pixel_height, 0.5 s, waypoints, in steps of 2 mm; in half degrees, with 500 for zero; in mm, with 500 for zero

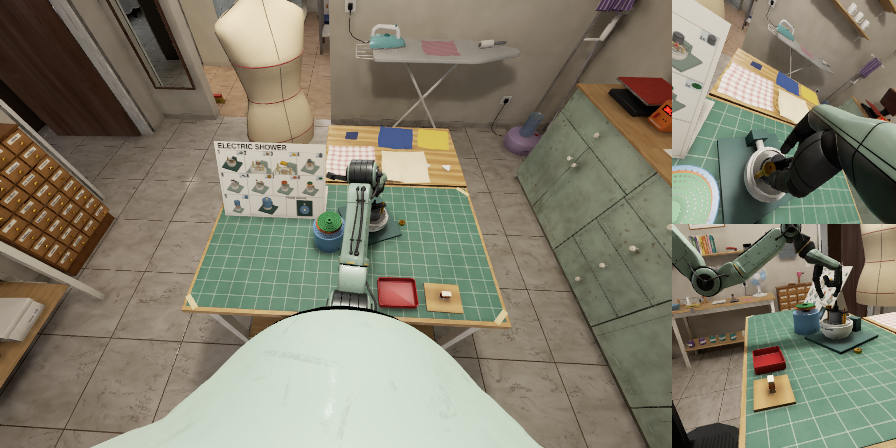R 104 704 612, 0 100 -1, 44 1 90, 19, tips 20 30 149, 20 83 150, 8 53 90, -14 48 79. Camera 1750, 0 81 58, 100 0 0

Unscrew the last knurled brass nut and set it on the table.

R363205503501501500501t500500499i500500500m500500500r500500499
